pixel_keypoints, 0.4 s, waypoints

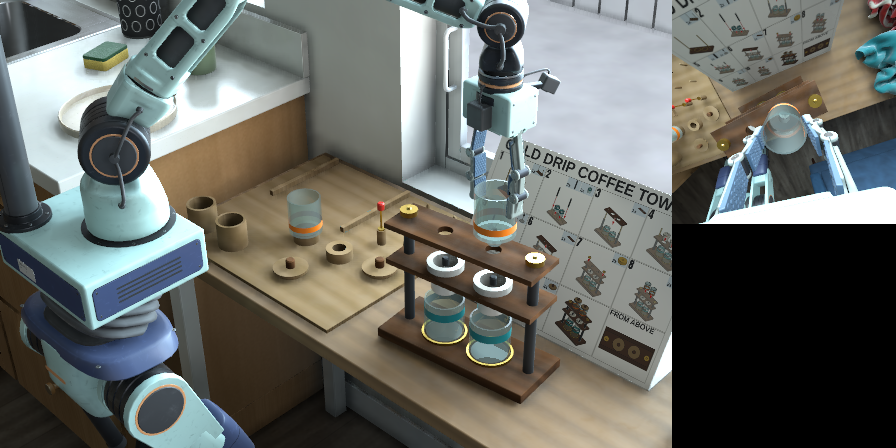R 241 -45 1607, 5 85 53, 61 40 -69, 64. Base. Camera 1881, -4 -85 -53

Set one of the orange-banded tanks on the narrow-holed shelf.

R660352501640444499675472503
